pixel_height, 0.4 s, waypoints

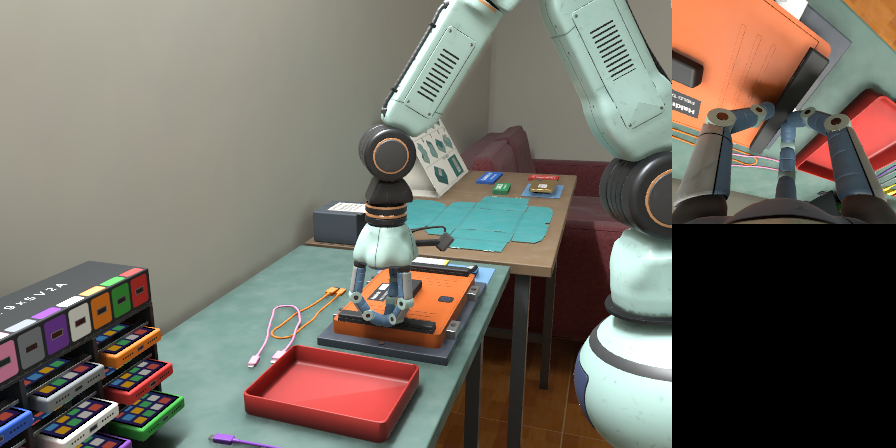R 64 395 899, -1 100 0, -38 -1 -92, 12, tips 0 -20 145, 5 9 140, -6 9 141. Base. Camera 445, -1 26 96, 100 3 0

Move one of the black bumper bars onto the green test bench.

R384312058501499499520t500538473i471477468m528477467 B500500500
